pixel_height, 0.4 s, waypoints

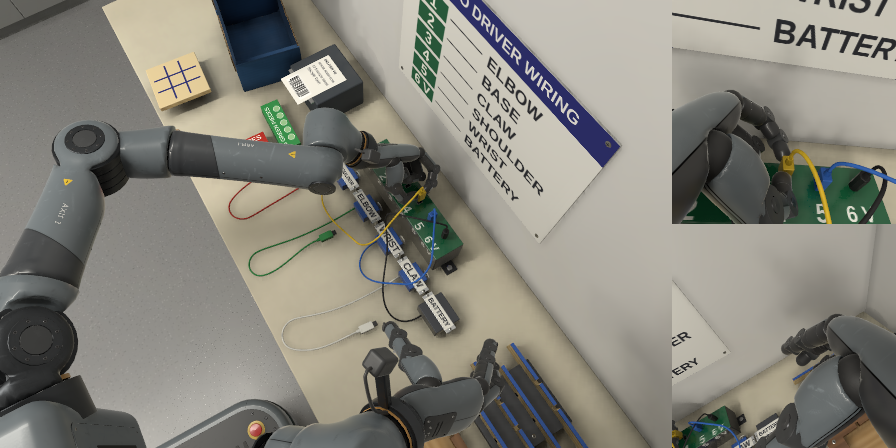R 83 624 110, 1 68 74, 95 23 -22, 96, tips 17 -13 122, 29 106 124, 6 107 125, -18 107 121. L 100 862 417, 40 72 -57, -70 -16 -69, 1, tips 16 -34 107, 25 -59 109, 6 -45 63, -14 -44 55. Camera 949, -6 92 39, 100 6 0

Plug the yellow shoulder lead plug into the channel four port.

R439343325 L419197082501503498499t502492496i499509495m500500500r500501501
